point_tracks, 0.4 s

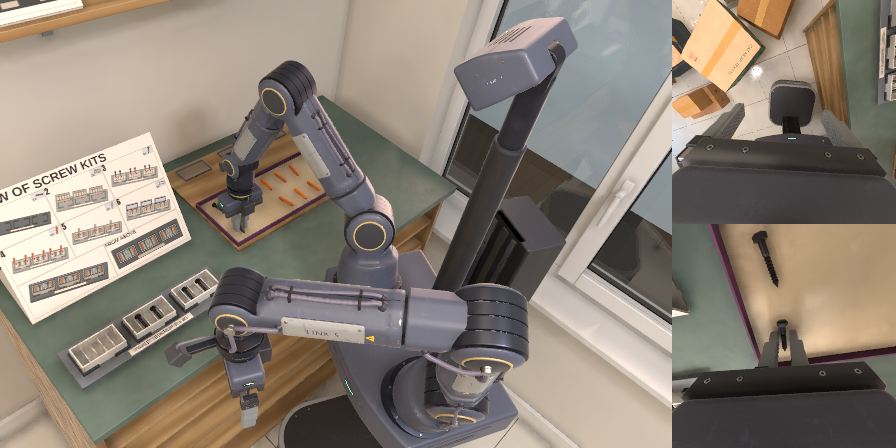R -261 3 1512, -13 69 71, 76 -39 52, 15. L -153 254 874, -13 69 71, -35 -70 62, 110. Base. Camera 1135, 13 -69 -71
0: (239.5, 191.7, 1.427)
1: (233.7, 226.5, 1.503)
2: (244.5, 221.5, 1.521)
10: (238.5, 343.3, 0.789)
11: (228.7, 349.4, 0.914)
12: (248.3, 422.5, 0.833)
base: (0.000, 0.000, 0.000)

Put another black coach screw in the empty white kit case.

0: (239.8, 192.1, 1.428)
1: (234.5, 226.7, 1.505)
2: (244.3, 222.1, 1.521)
10: (238.6, 343.2, 0.789)
11: (228.7, 349.4, 0.914)
12: (248.3, 422.5, 0.833)
base: (0.000, 0.000, 0.001)
